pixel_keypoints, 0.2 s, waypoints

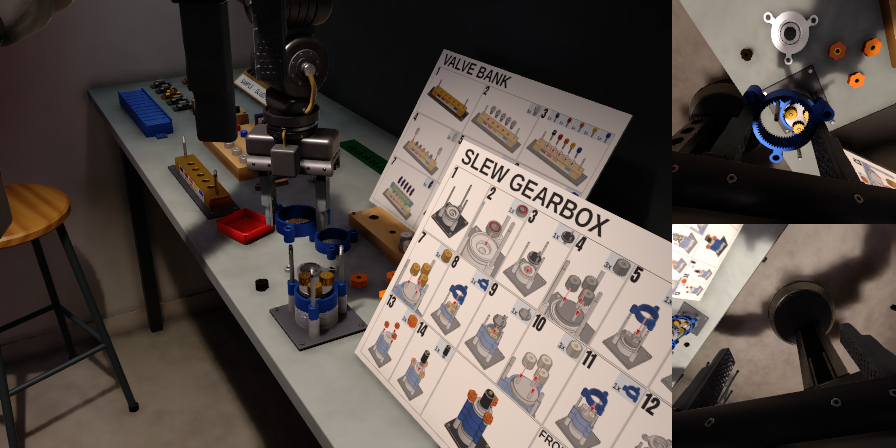R -54 -83 434, 1 89 46, -16 45 -88, 110. L -52 -8 945, 2 89 46, 97 9 -21, 58. Camera 567, -1 -89 -46

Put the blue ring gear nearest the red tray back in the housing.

R396076500436254500377345501 L470379472501510478446508468
